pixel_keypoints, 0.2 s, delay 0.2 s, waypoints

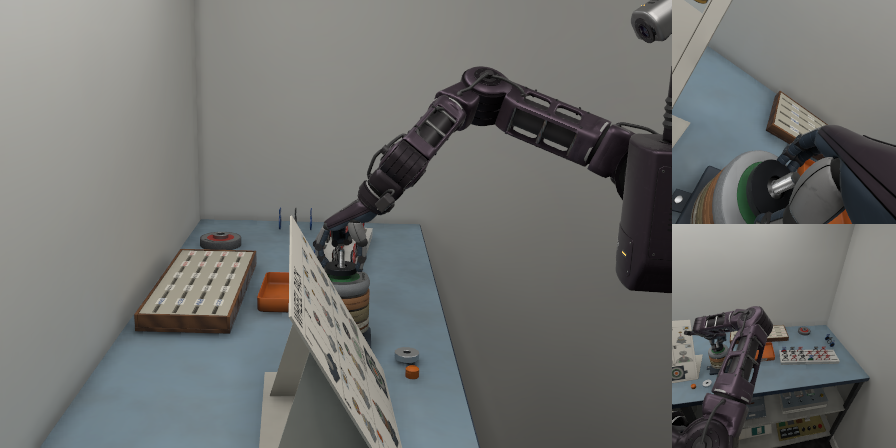R 9 67 1431, -2 96 26, -95 -10 30, 49, tips 13 8 105, 20 70 105, 5 69 105, -8 34 53, -18 33 48. Base. Camera 1492, 2 -96 -26

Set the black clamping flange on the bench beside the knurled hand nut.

R507415491521521493491516490t501518498i499490499m500489498r500500498l500500498 B500501500
